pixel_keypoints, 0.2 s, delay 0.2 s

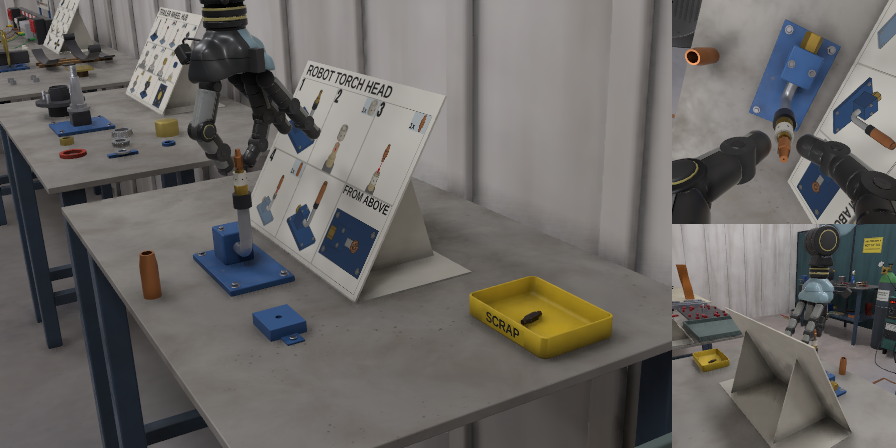R -139 -98 1181, 5 94 33, 67 -28 69, 22, tips 0 -23 176, 30 125 157, 0 21 178, -30 125 157. Camera 486, -5 -94 -34

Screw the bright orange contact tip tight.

R395268499400401494403390506t500500500i500500500m500501500r500499500
